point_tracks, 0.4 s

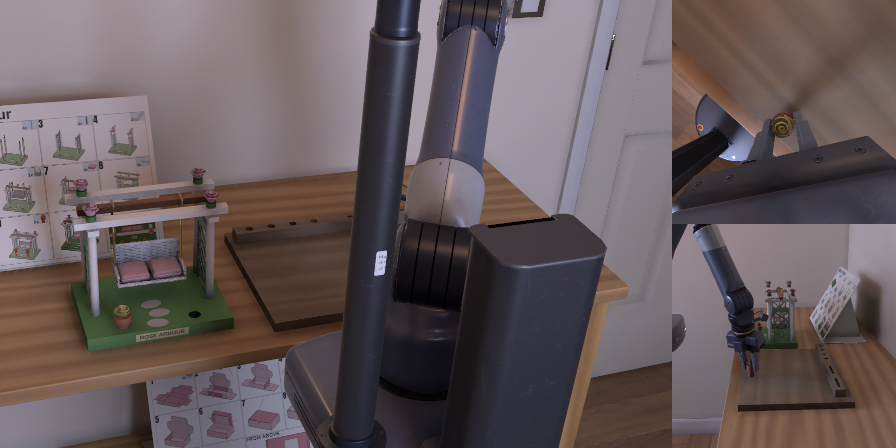R 130 95 1831, -31 81 50, 15 -48 87, 29. Base. Camera 1021, 8 -87 -49
0: (429.5, 221.7, 1.771)
1: (404.9, 281.9, 1.809)
2: (407.3, 267.9, 1.852)
base: (0.000, 0.000, 0.000)

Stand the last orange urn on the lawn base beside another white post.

0: (429.2, 214.3, 1.762)
1: (404.4, 273.8, 1.804)
2: (407.2, 261.7, 1.842)
